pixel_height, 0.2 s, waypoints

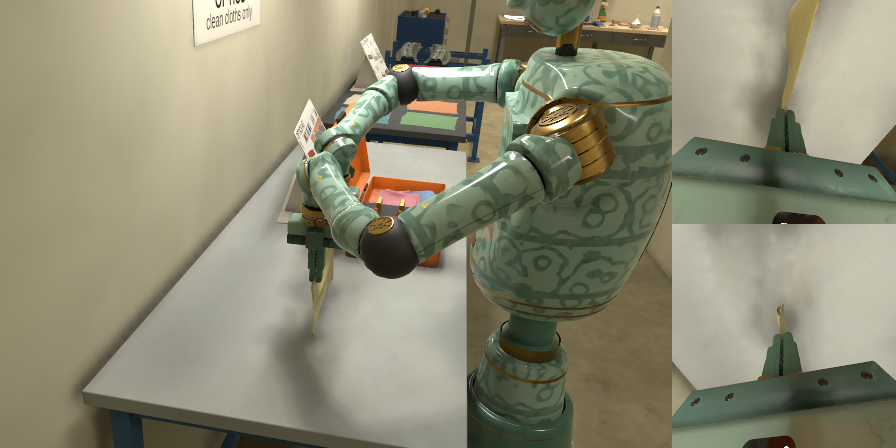R 19 598 1285, 0 100 0, 99 0 -16, 2. L -9 599 1108, 0 100 0, 99 0 -14, 2. Base. Camera 726, 2 40 92, 100 -5 0

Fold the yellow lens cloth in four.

R330234136500500500498 L315270136500500500498 B500500500
